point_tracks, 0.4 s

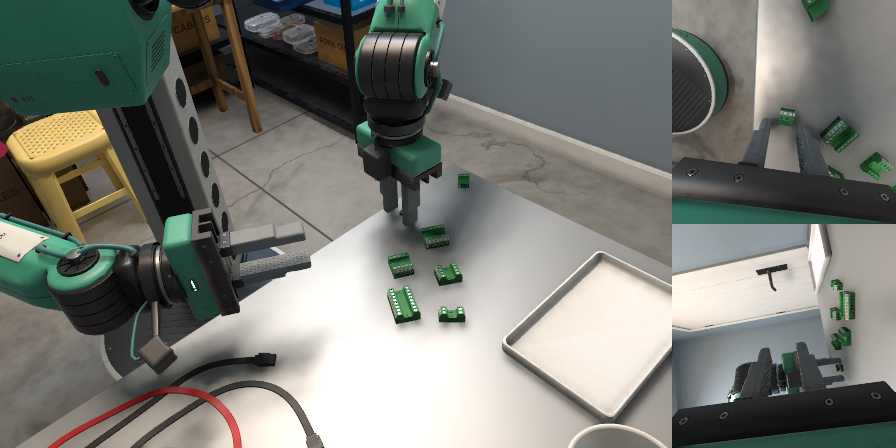R -42 24 536, 98 -20 5, 12 75 65, 29. L 89 -21 714, 11 75 65, 59 48 -65, 30. Camera 473, -12 -76 -64
0: (180.5, 270.2, 0.530)
1: (290.9, 228.6, 0.520)
2: (299.0, 262.5, 0.552)
10: (396.0, 133.2, 0.635)
11: (411.3, 216.4, 0.698)
12: (387.4, 199.8, 0.730)

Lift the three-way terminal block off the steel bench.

0: (180.6, 270.1, 0.530)
1: (290.9, 228.4, 0.520)
2: (299.1, 262.3, 0.552)
10: (396.1, 136.6, 0.639)
11: (411.5, 219.2, 0.701)
12: (387.6, 202.6, 0.733)
